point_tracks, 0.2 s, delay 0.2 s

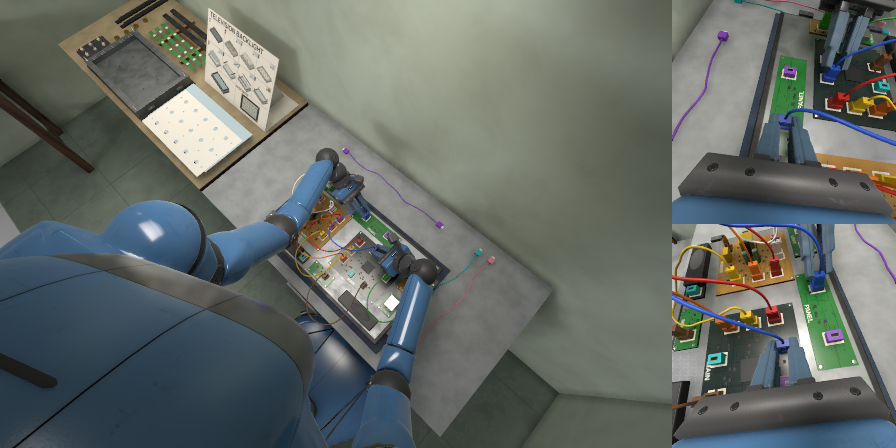R 136 89 1143, -46 -19 87, 71 -67 23, 17. L 96 -44 1202, 56 73 41, -71 67 -23, 17. Base. Camera 1155, -6 -39 -92
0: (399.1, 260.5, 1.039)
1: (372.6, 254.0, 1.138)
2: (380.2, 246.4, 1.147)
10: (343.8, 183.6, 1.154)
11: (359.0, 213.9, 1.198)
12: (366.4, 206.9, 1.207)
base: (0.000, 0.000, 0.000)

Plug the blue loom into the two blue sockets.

0: (398.7, 259.9, 1.043)
1: (374.2, 252.6, 1.145)
2: (378.4, 248.5, 1.150)
10: (344.4, 184.2, 1.157)
11: (360.8, 212.9, 1.205)
12: (364.7, 209.1, 1.210)
